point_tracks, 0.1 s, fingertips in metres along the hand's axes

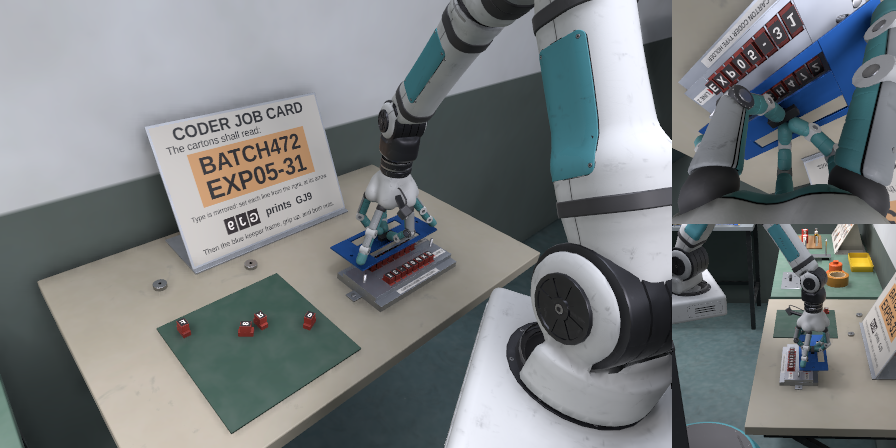R 103 25 963, -6 83 55, -67 -44 60, 11, tips 0 -12 132, 109 -36 132, 7 12 132, -7 12 133, -108 -35 134. Camera 604, 6 -84 -55
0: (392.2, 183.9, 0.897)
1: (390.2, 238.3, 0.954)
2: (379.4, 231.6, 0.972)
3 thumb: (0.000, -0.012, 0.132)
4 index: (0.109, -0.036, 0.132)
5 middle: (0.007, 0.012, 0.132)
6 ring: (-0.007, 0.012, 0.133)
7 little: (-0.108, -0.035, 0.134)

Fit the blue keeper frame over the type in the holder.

0: (405.4, 192.6, 0.877)
1: (400.5, 246.5, 0.936)
2: (393.2, 241.9, 0.948)
3 thumb: (0.000, -0.005, 0.127)
4 index: (0.109, -0.036, 0.133)
5 middle: (0.004, 0.005, 0.127)
6 ring: (-0.004, 0.005, 0.127)
7 little: (-0.110, -0.036, 0.133)
